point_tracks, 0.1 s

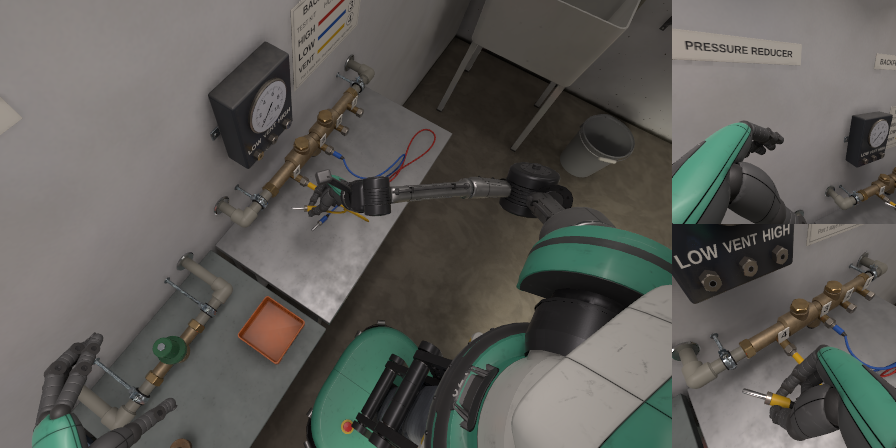R -54 -37 875, -57 52 63, -5 -79 61, 1, tips 15 35 124, 16 57 125, 7 45 63, -10 43 56, -22 42 51. L -247 183 451, 18 -40 90, 68 71 18, 96, tips 15 12 123, 21 -106 124, 4 -106 125, -13 -107 122, -28 -104 102. Base. Camera 990, 7 -40 -91
0: (342.0, 175.9, 0.800)
1: (311.8, 210.5, 0.869)
2: (311.7, 203.6, 0.882)
3: (0.015, 0.035, 0.124)
4: (0.016, 0.057, 0.125)
5: (0.007, 0.045, 0.063)
6: (-0.010, 0.043, 0.056)
7: (-0.022, 0.042, 0.051)
10: (40.0, 476.3, 0.343)
11: (165.5, 406.0, 0.461)
12: (89.9, 344.1, 0.440)
13: (0.015, 0.012, 0.123)
14: (0.021, -0.106, 0.124)
15: (0.004, -0.106, 0.125)
16: (-0.013, -0.107, 0.122)
17: (-0.028, -0.104, 0.102)
base: (0.000, 0.000, 0.000)

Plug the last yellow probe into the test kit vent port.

0: (342.2, 175.5, 0.798)
1: (312.0, 210.0, 0.868)
2: (311.9, 203.4, 0.880)
3: (0.020, 0.059, 0.115)
4: (0.020, 0.034, 0.115)
6: (-0.011, 0.043, 0.056)
7: (-0.021, 0.042, 0.051)
10: (40.1, 476.5, 0.343)
11: (165.5, 406.1, 0.461)
12: (90.0, 344.1, 0.440)
